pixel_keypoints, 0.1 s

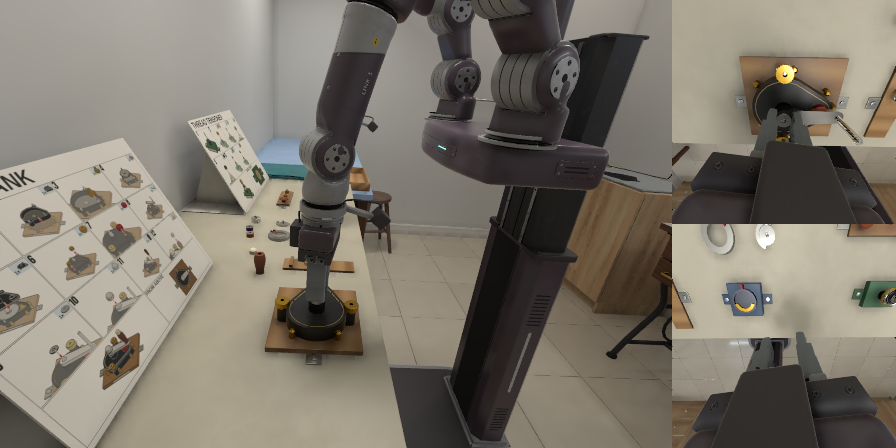R 3 -147 951, -7 92 38, -20 -39 90, 34. L -30 107 553, -8 92 38, 15 -37 92, 21. Base. Camera 387, 7 -92 -38

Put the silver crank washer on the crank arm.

R503357500 L485499505482590500478608509 B500500500
